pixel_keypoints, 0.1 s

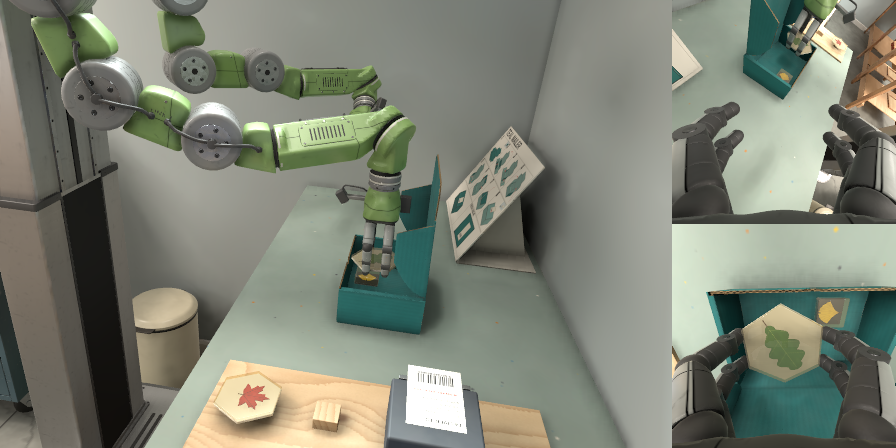R 83 66 979, -5 91 40, 15 -39 91, 81, tips 18 -50 147, 18 47 146, -18 48 146, -18 -49 146. L 72 -165 1244, -3 90 -44, -87 -23 -43, 99, tips 19 58 147, 18 -58 147, -18 -58 147, -18 57 147. Base. Camera 1381, 7 -91 -41

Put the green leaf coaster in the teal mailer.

R555492517548588524551558509t500518499i500473496m500474497r500528497 L527345500506390499547412501t500500500i500500500m500500500r500499499 B500500500
